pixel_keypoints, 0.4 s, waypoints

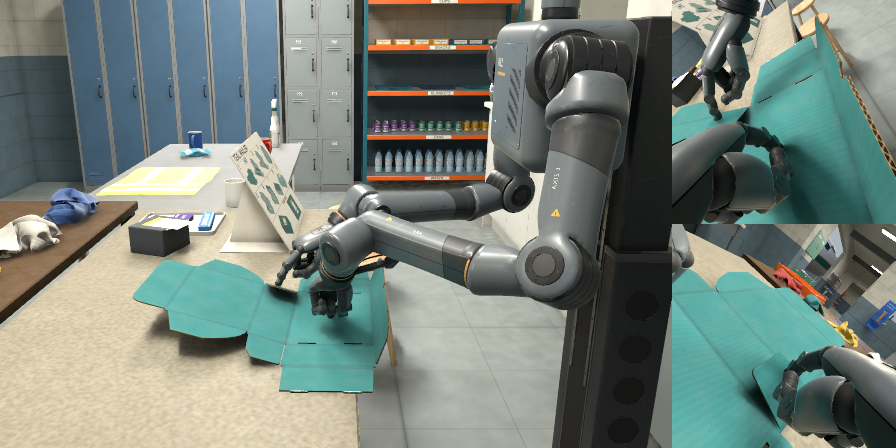R -68 129 1362, -20 96 21, -93 -12 -35, 0, tips 35 78 95, 30 111 120, 6 40 64, -13 37 59. L 0 198 1185, 3 97 24, 35 22 -91, 0, tips 35 -77 95, 30 -111 120, 6 -40 64, -13 -38 59. Base. Camera 1325, 0 -96 -29

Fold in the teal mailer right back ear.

R483486520478562519469562517t501500500i500501500m500500500r500500500 L497568504502659500498654501t500500500i499507502m500500500r500500500 B500500500
